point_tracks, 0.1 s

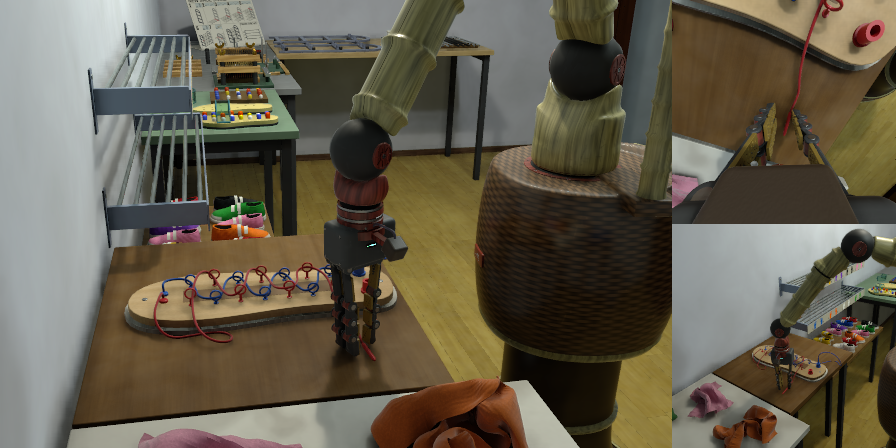R 33 160 1035, 0 93 37, 82 -22 54, 26. Camera 556, 1 -93 -37
0: (358.5, 257.7, 0.990)
1: (344.7, 337.2, 1.023)
2: (369.9, 327.7, 1.047)

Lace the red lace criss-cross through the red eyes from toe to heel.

0: (360.0, 255.1, 0.997)
1: (344.9, 333.3, 1.031)
2: (371.9, 325.7, 1.052)
